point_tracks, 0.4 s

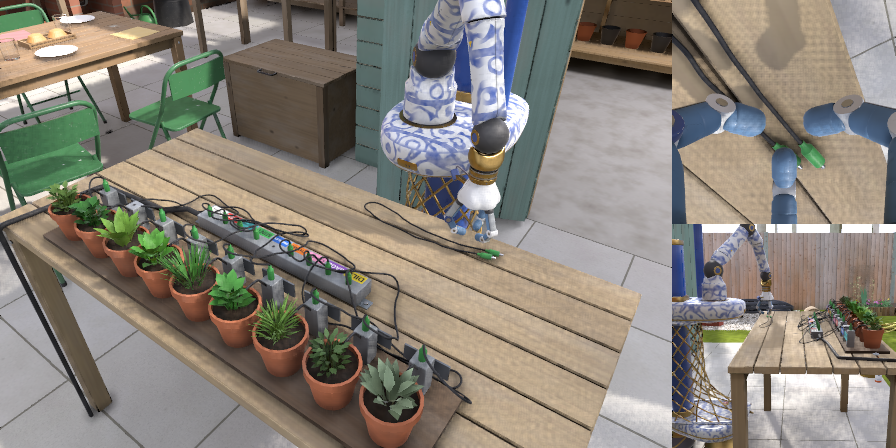R 316 24 1163, 1 82 58, 100 4 -8, 29, tips 0 -22 132, 20 12 133, -19 11 133. Base. Camera 736, -1 -81 -58
0: (479.0, 189.3, 1.093)
1: (460.4, 233.0, 1.165)
2: (481.6, 233.9, 1.161)
3: (0.000, -0.022, 0.132)
4: (0.020, 0.012, 0.133)
5: (-0.019, 0.011, 0.133)
base: (0.000, 0.000, 0.000)

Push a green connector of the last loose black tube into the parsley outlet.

0: (481.4, 199.8, 1.076)
1: (468.4, 244.0, 1.145)
2: (477.9, 244.0, 1.145)
3: (0.000, -0.009, 0.126)
4: (0.002, 0.002, 0.123)
5: (-0.001, 0.000, 0.122)
